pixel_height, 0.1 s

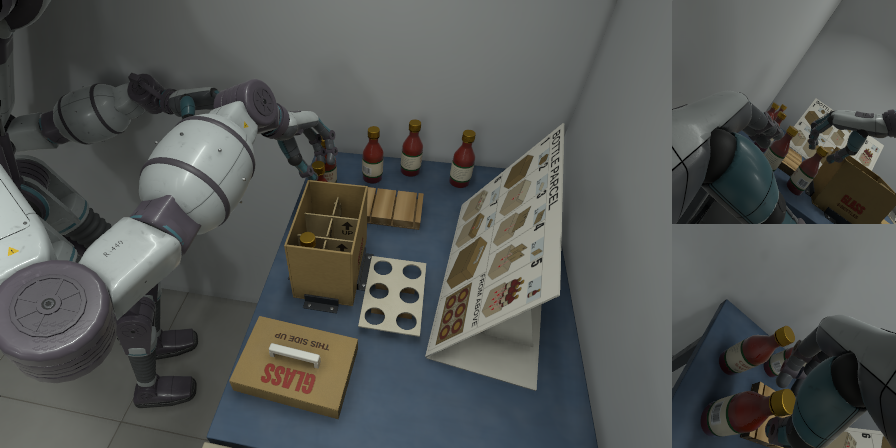R -61 630 788, 36 93 -10, 41 -6 91, 38, tips 21 29 153, 30 87 154, 6 87 154. L -312 631 945, 47 28 -84, -88 24 -41, 119, tips 21 13 152, 30 -130 154, 6 -130 154. Camera 776, -2 72 70, 100 3 0

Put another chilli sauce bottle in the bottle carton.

R317166144500500499500t500500500 L216128144
